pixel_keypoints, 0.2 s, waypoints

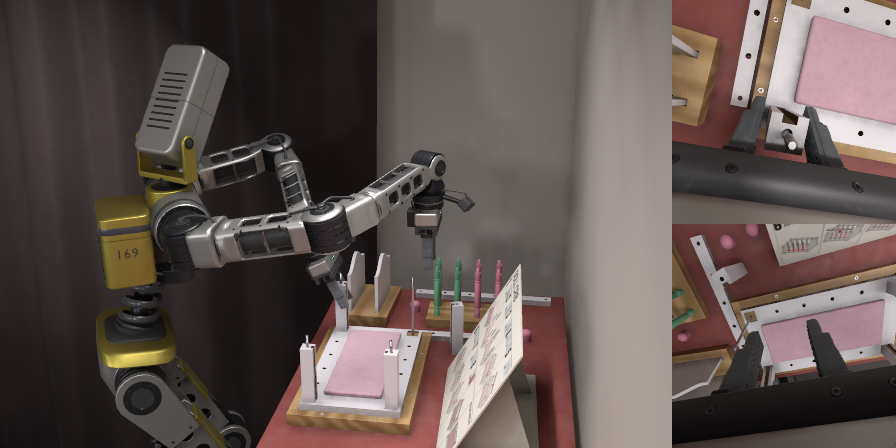R 203 76 1864, 5 95 32, -21 32 -92, 46. L 21 178 2045, 46 86 20, -20 33 -92, 38. Base. Camera 951, -3 -95 -32

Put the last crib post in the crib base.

R592475504597545503589562505 L485538498 B500500500
